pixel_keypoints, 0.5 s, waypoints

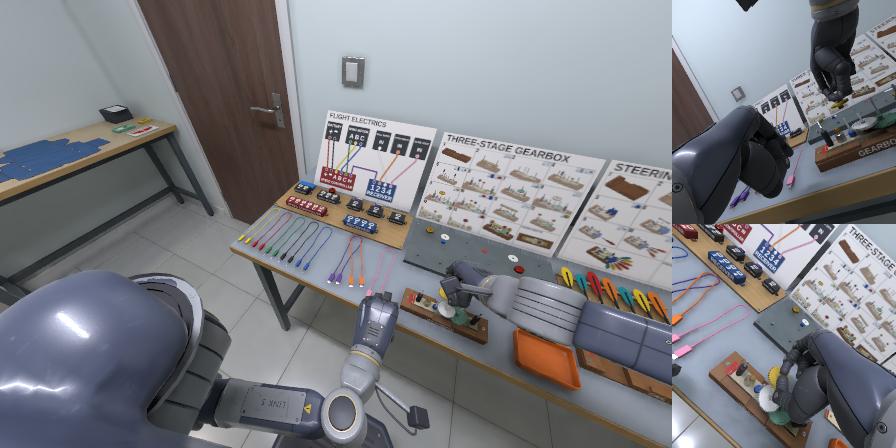R 263 161 525, -9 65 75, 20 -73 65, 0, tips 19 36 106, 20 52 109, 7 45 63, -10 43 56, -22 42 51. L 130 192 520, 39 0 92, -19 98 9, 0, tips 21 -44 80, 18 -48 125, 6 -43 74, -10 -40 66, -22 -38 60. Base. Camera 572, 0 -71 -70

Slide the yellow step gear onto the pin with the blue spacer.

R639563501611609497609594506t501509495i501491494m500500500r500500501l501500500 L544655500t501499501i499499501m500500501r500500500l500500501 B500500500
